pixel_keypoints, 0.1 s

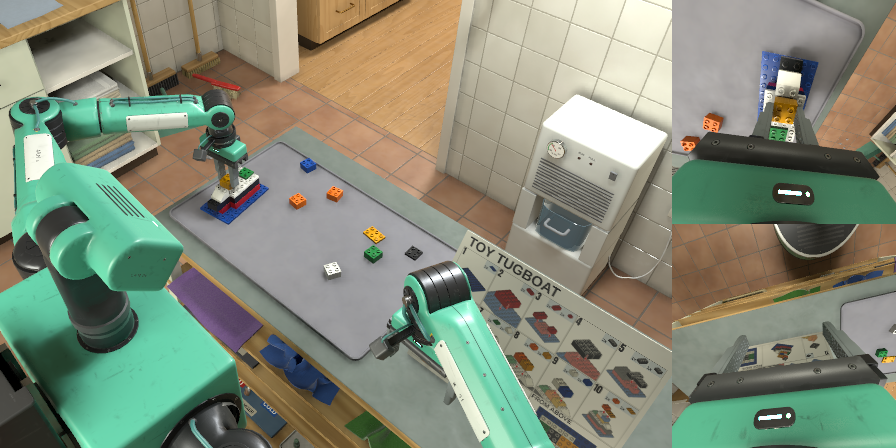R 136 237 1026, -1 70 72, -69 -52 50, 110. L -268 -113 1593, 0 70 72, -82 -41 40, 31. Base. Camera 1158, 1 -69 -72

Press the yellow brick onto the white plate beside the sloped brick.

R592654500615758500554681500 L386375500387427499398436502 B500500500
